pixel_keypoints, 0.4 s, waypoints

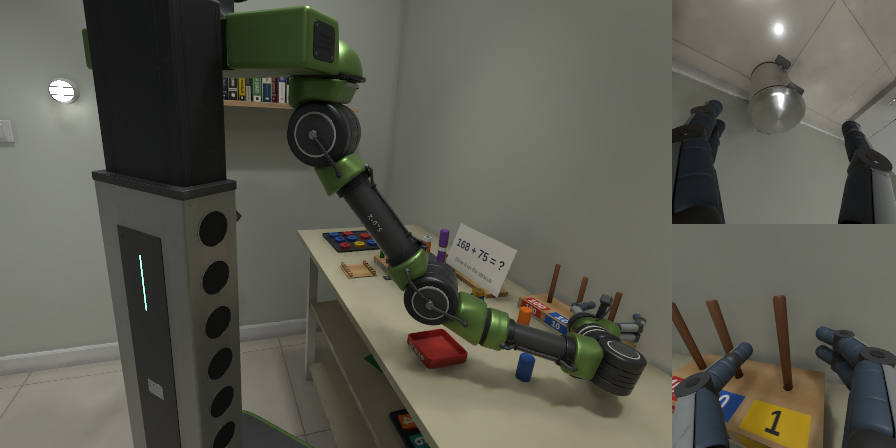R 641 209 840, 80 -14 59, 60 27 -75, 70, tips 0 -44 146, 12 43 147, -12 43 147. L -576 163 1549, -35 90 28, -66 -2 -76, 126, tips 0 75 145, 12 -74 147, -12 -74 147. Base. Camera 1292, 5 -95 -30

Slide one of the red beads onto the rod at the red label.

R743641466741604473791628461t500499500i500501500m500500500 L373518500349557500381554500
